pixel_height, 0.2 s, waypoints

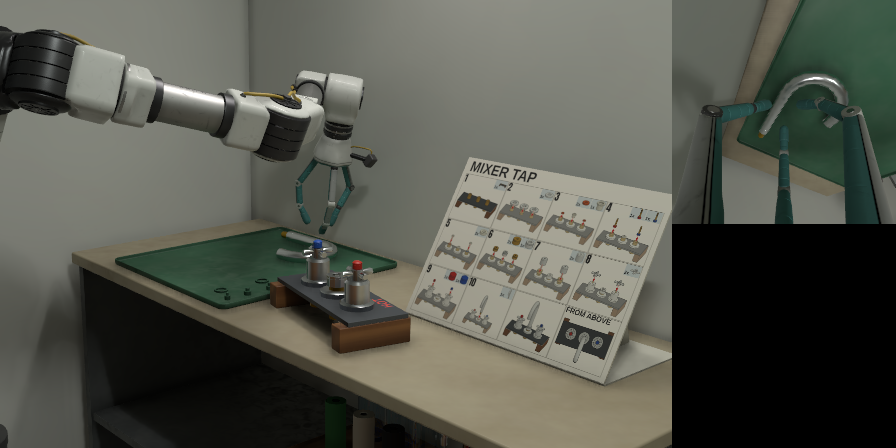R -31 504 2092, -17 97 20, -76 0 -65, 44, tips 0 -29 200, 25 14 199, -25 14 199. Base. Camera 571, 0 24 97, 100 -1 0

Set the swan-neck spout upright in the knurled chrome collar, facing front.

R320230048500495500499t500500500i500499500m500500500
